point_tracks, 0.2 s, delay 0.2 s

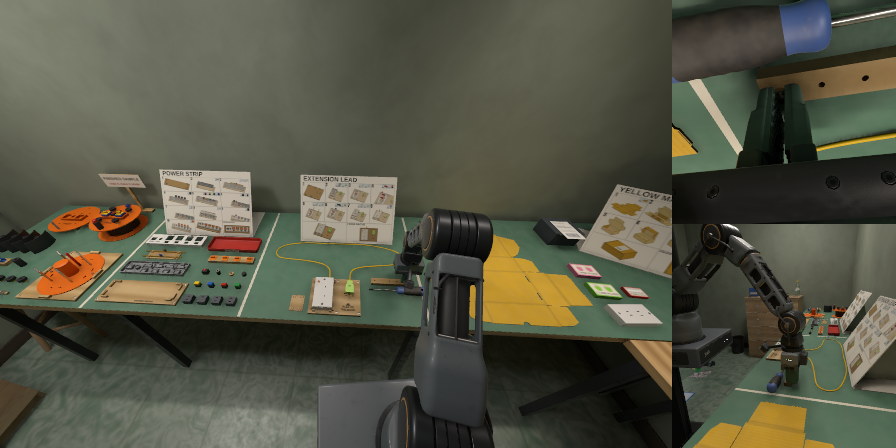R 262 204 862, 0 76 65, -100 -4 4, 6. Base. Camera 745, 0 -76 -65
0: (410.0, 255.3, 0.784)
1: (406.6, 276.2, 0.861)
2: (399.8, 275.9, 0.863)
base: (0.000, 0.000, 0.000)

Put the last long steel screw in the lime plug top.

0: (404.3, 249.2, 0.760)
1: (400.5, 271.2, 0.838)
2: (395.1, 271.0, 0.839)
